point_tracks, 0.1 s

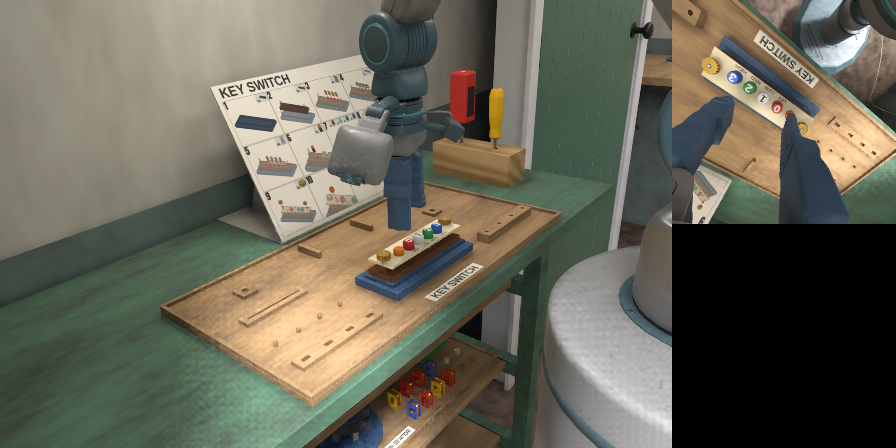R 93 -6 843, 6 92 40, -39 39 -84, 60. Camera 442, -6 -91 -40
0: (398.3, 137.8, 0.796)
1: (407.4, 208.9, 0.877)
2: (391.0, 230.0, 0.810)

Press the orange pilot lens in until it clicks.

0: (399.3, 116.6, 0.798)
1: (408.4, 189.4, 0.879)
2: (392.1, 208.9, 0.812)
